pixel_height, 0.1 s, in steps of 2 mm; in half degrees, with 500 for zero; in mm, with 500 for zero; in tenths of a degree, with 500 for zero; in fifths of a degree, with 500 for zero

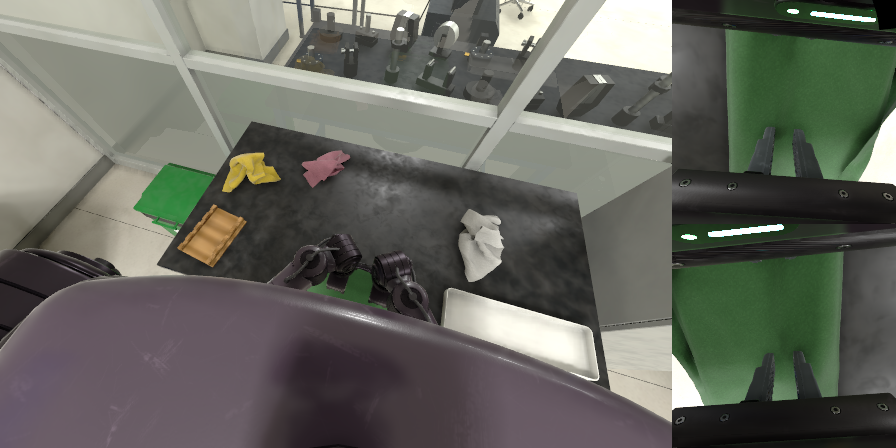R 119 729 169, 0 100 0, 31 0 95, 20. L 14 727 203, -1 100 -1, -31 -1 -95, 20. Base. Head 15 62. Camera 1558, 0 88 47, 100 0 0

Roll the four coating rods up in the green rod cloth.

R376291414 L340278415 B500500500
